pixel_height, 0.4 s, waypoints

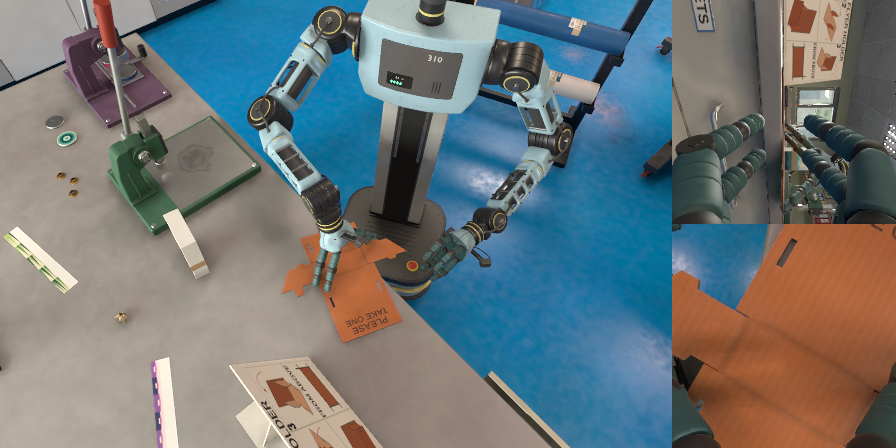R 34 1059 577, 29 93 -23, -62 0 -79, 112, tips 19 -95 112, 19 94 113, -19 96 111, -19 -92 115. L 243 1057 565, -77 0 -64, -1 -100 1, 33, tips 19 25 131, 19 -25 131, -19 -25 131, -19 25 131. Base. Camera 1060, 0 84 55, 100 -1 0

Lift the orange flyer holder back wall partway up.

R347260000499461500500t500500501i500500499m500498502r500498498 L420274001502499501501t500500500i500500500m500500500r500500500 B500500500
